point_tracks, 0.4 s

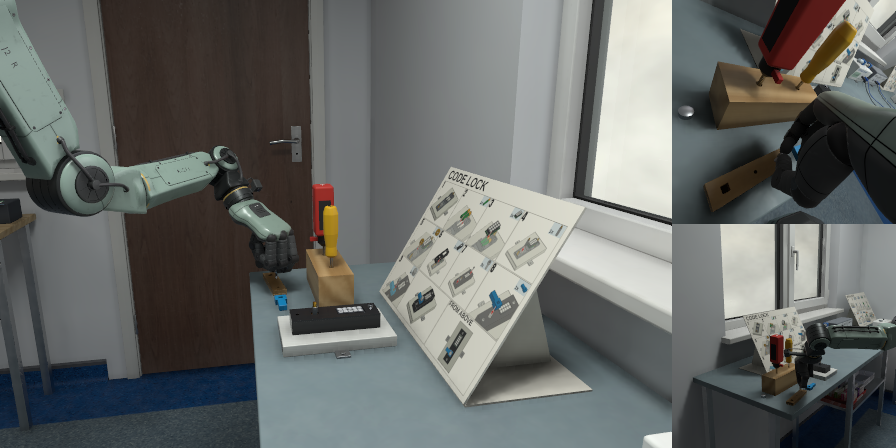R -131 106 1084, 5 97 24, 81 10 -58, 0, tips 22 45 129, 25 66 131, 8 52 83, -13 49 73. Base. Camera 398, -1 -97 -24
0: (269.9, 218.1, 1.056)
1: (270.8, 271.7, 1.090)
2: (277.7, 273.1, 1.078)
3: (0.022, 0.045, 0.129)
4: (0.025, 0.066, 0.131)
5: (0.008, 0.052, 0.083)
6: (-0.013, 0.049, 0.073)
base: (0.000, 0.000, 0.000)

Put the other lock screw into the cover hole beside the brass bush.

0: (274.9, 219.9, 0.950)
1: (279.0, 278.5, 0.987)
2: (285.9, 280.3, 0.973)
3: (0.023, 0.048, 0.128)
4: (0.026, 0.063, 0.130)
6: (-0.013, 0.049, 0.074)
